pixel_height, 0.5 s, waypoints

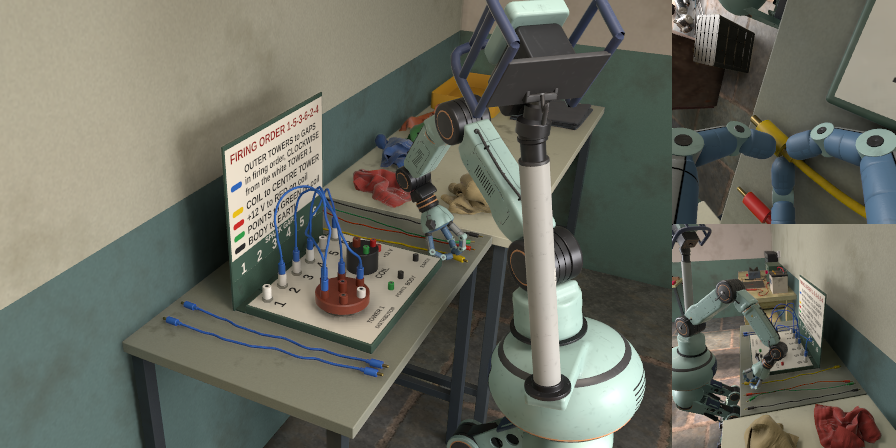R 331 1036 1781, 46 79 -41, -59 61 53, 11, tips 0 -16 131, 10 5 132, -12 6 131. Base. Camera 1048, 0 47 89, 100 0 0

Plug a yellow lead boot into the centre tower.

R467227101500500500489t500503499i493497495m507496496 B500500500
